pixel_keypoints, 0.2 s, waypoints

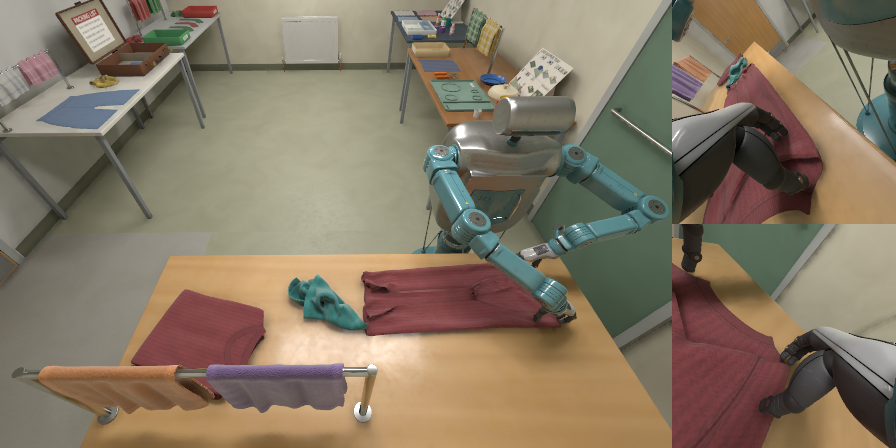R 716 319 1029, 1 69 72, 100 -3 2, 67, tips 15 6 125, 21 88 125, 4 88 126. L 715 168 1178, 0 70 72, 100 -3 3, 68, tips 15 -5 124, 21 -88 126, 4 -88 125. Base. Camera 1793, -1 -70 -72

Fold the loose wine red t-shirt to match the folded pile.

R729613503695641502724640502t500500500i500500500m500500500 L696535502695564502670565502t500500500i500500500m500500500 B500500500
